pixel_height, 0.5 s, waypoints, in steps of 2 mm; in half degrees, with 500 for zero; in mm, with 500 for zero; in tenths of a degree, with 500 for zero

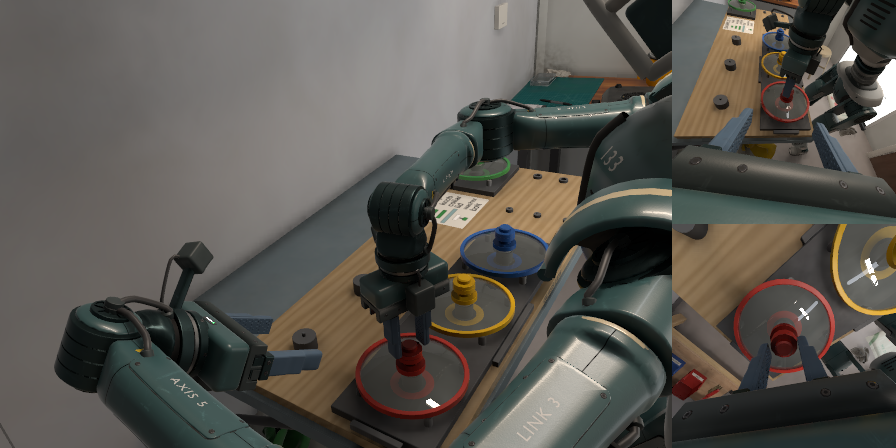R 41 517 586, 0 100 0, 87 0 49, 36. L -106 402 474, 62 54 56, 67 0 -74, 80. Base. Camera 1478, -6 48 88, 99 12 0

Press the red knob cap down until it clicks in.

R408314502500500500542 B500500500
